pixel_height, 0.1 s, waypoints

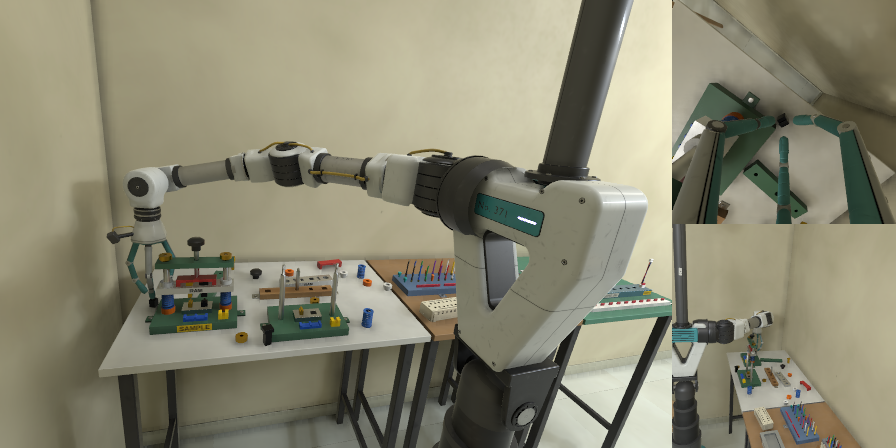R -451 467 787, 0 100 0, -40 0 91, 32, tips 0 -22 199, 20 11 200, -19 11 200. Base. Camera 515, 3 28 96, 100 -10 0

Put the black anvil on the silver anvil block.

R152291043500500500501t500500500i500500500m500500500 B500500500
